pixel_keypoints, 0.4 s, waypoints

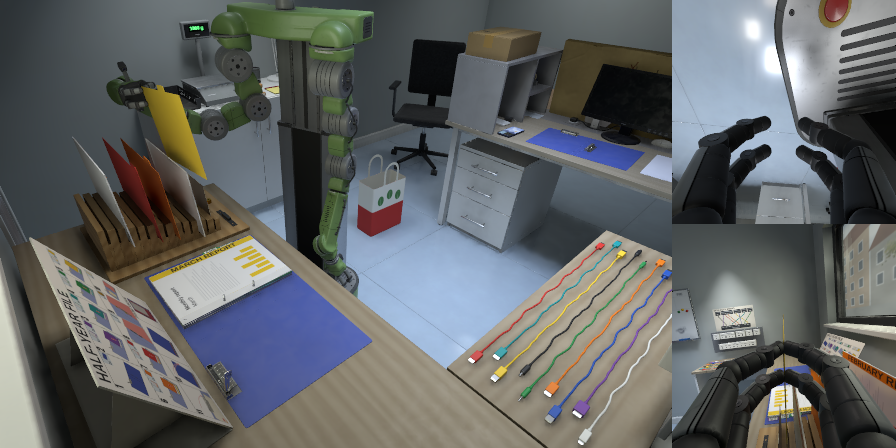R -535 -357 1160, 62 30 -73, -77 42 -48, 0, tips 18 -5 146, 18 5 146, -18 5 146, -18 -5 145. L 21 241 1767, 25 65 71, -71 -37 59, 29, tips 18 23 146, 18 -22 147, -18 -22 147, -18 22 147. Base. Camera 1576, 1 -84 -55

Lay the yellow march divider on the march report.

R318311414321297385314303388t500526483i500464473m500464474r500535475 L497558500499578502509588498t500500501i500499500m500499500r500501500
